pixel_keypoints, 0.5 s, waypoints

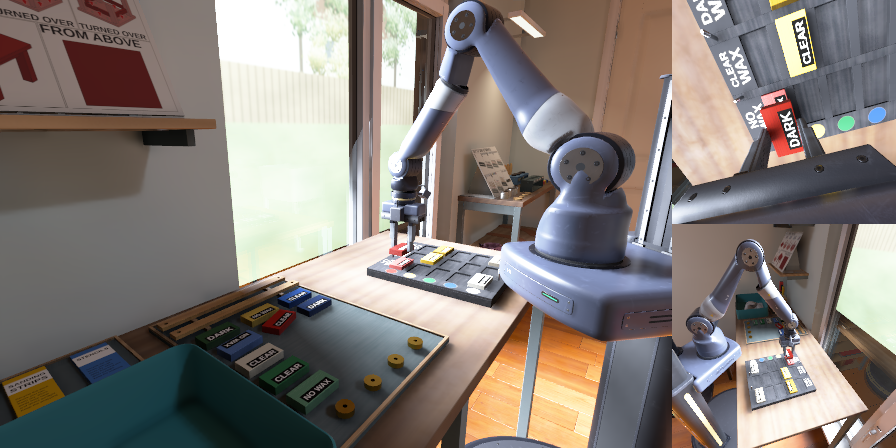R 185 59 1014, 1 97 24, 79 14 -60, 39. Base. Camera 395, -1 -97 -24

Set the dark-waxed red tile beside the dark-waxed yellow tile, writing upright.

R588458614579512607594516616 B500500500
